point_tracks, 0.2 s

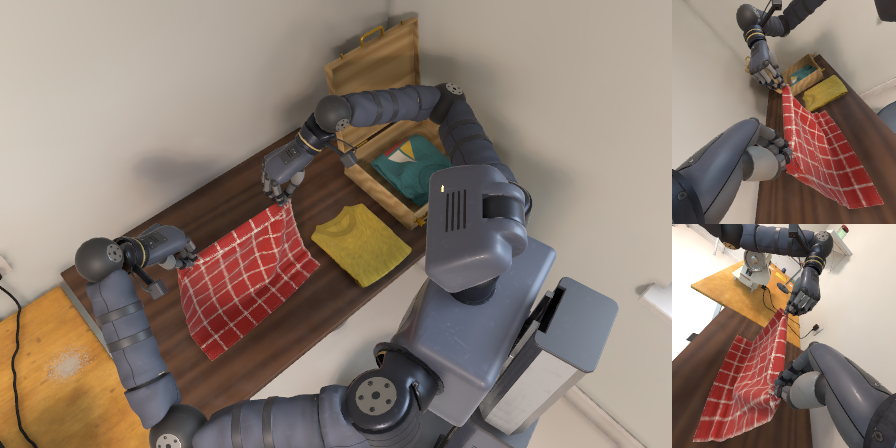R -116 -53 1245, -15 61 78, -85 33 -42, 0, tips 14 41 125, 20 52 126, 4 47 125, -13 47 122, -27 49 109. L -302 81 1146, 4 47 88, -57 73 -37, 0, tips 20 -54 120, 22 -61 126, 7 -46 124, -12 -49 122, -28 -52 109. Base. Camera 1266, 4 -57 -82
0: (285.6, 159.1, 1.152)
1: (285.1, 196.9, 1.249)
2: (276.8, 199.8, 1.240)
3: (0.014, 0.041, 0.125)
4: (0.020, 0.052, 0.126)
5: (0.004, 0.047, 0.125)
6: (-0.013, 0.047, 0.122)
7: (-0.027, 0.049, 0.109)
10: (163.2, 236.6, 1.040)
11: (178.1, 268.0, 1.142)
12: (185.0, 260.3, 1.149)
13: (0.020, -0.054, 0.120)
14: (0.022, -0.061, 0.126)
15: (0.007, -0.046, 0.124)
16: (-0.012, -0.049, 0.122)
17: (-0.028, -0.052, 0.109)
base: (0.000, 0.000, 0.000)

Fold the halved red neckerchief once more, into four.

0: (280.4, 159.2, 1.171)
1: (280.4, 196.3, 1.268)
2: (272.0, 199.1, 1.260)
3: (0.017, 0.060, 0.117)
4: (0.020, 0.039, 0.121)
5: (0.004, 0.042, 0.123)
7: (-0.027, 0.050, 0.109)
10: (160.3, 234.7, 1.058)
11: (174.7, 266.1, 1.159)
12: (181.3, 258.4, 1.167)
13: (0.020, -0.079, 0.104)
14: (0.020, -0.040, 0.117)
15: (0.005, -0.039, 0.120)
17: (-0.027, -0.051, 0.109)
